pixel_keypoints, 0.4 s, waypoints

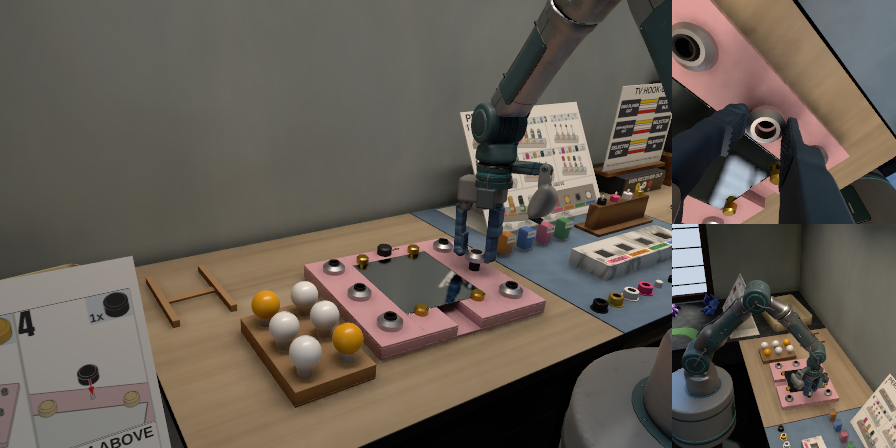R 287 59 1035, -1 97 26, 85 15 -51, 40. Base. Camera 514, 4 -92 -39

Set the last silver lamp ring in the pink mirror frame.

R653462505642552495653554514 B500500500
